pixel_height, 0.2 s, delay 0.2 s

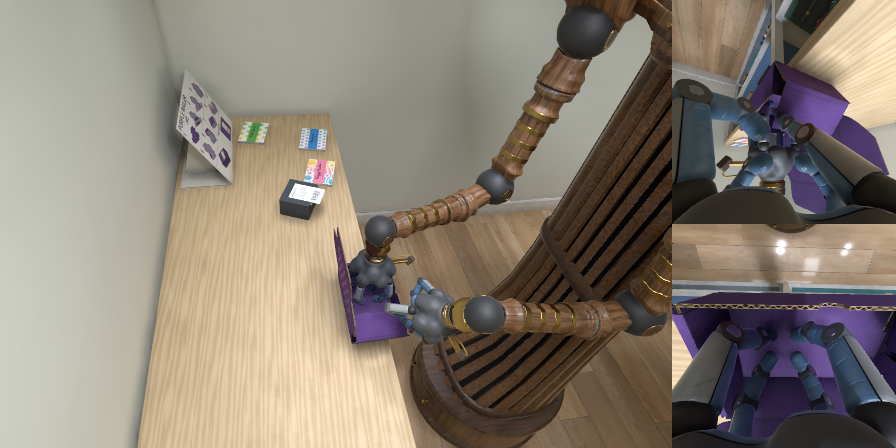R 148 1086 728, -1 100 0, -57 -1 -82, 34, tips 0 -26 178, 27 -1 179, 0 27 179, -27 0 179. L 231 988 588, -41 80 44, -18 40 -90, 16, tips 0 2 180, 34 0 132, 0 -34 132, -34 0 132. Base. Camera 1107, 3 73 68, 100 -5 0

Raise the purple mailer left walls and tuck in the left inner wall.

R367293011500500500507t500492503i505505503m499499500r499501500 L410344099523481504498t500498499i500500500m500500500 B500500500
